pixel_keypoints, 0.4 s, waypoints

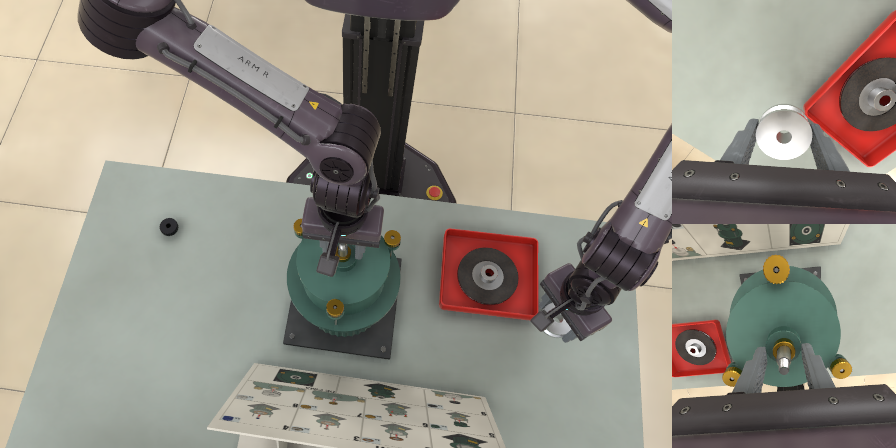R 11 39 1005, 1 42 91, -99 -13 7, 40. L 386 166 1119, 2 43 90, -47 -79 39, 57. Base. Camera 1178, -2 -43 -90

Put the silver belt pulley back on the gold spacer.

R483443445512502452459500450 L700575448667592450696634457 B500500500
